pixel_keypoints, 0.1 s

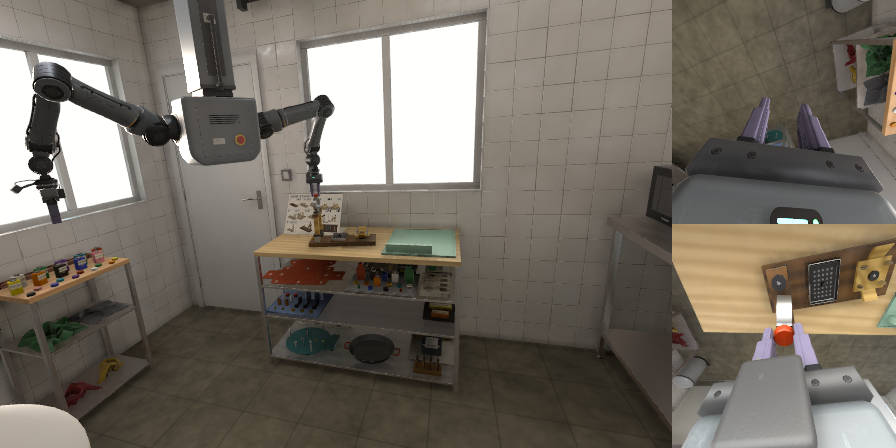R -124 -180 2082, 7 97 25, 99 -4 -12, 28. L -1075 -17 1311, 7 97 25, -66 -14 73, 40. Base. Camera 655, -7 -97 -25

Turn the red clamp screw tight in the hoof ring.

R477425500476455500481454500 L213446500 B500500500
